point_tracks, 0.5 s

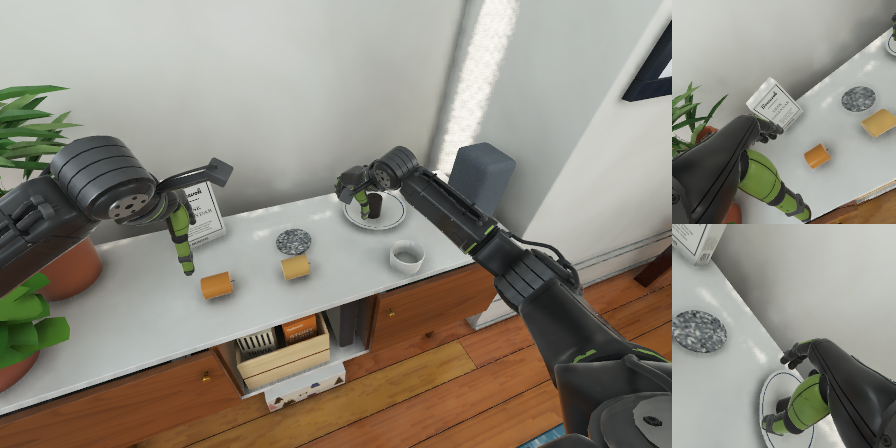R 43 -51 765, 3 58 81, -59 -65 48, 74, tips 15 2 124, 23 92 126, 6 92 125, -10 41 66, -22 39 59. L -247 30 502, 0 74 68, 35 63 -69, 96, tips 15 12 123, 21 -106 124, 4 -106 125, -13 -107 122, -28 -104 102. Camera 593, 0 -74 -68
0: (352.9, 168.6, 0.667)
1: (363.8, 214.6, 0.743)
2: (340.8, 191.8, 0.788)
3: (0.015, 0.002, 0.124)
4: (0.023, 0.092, 0.126)
5: (0.006, 0.092, 0.125)
6: (-0.010, 0.041, 0.066)
7: (-0.022, 0.039, 0.059)
10: (158.8, 181.0, 0.421)
11: (187.3, 266.2, 0.462)
12: (186.7, 219.1, 0.542)
13: (0.015, 0.012, 0.123)
14: (0.021, -0.106, 0.124)
15: (0.004, -0.106, 0.125)
16: (-0.013, -0.107, 0.122)
17: (-0.028, -0.104, 0.102)

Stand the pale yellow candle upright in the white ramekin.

0: (356.7, 181.4, 0.664)
1: (340.8, 235.4, 0.695)
2: (324.5, 209.1, 0.752)
6: (-0.010, 0.040, 0.065)
7: (-0.021, 0.040, 0.058)
10: (158.9, 181.0, 0.421)
11: (187.3, 266.2, 0.462)
12: (186.8, 219.1, 0.542)
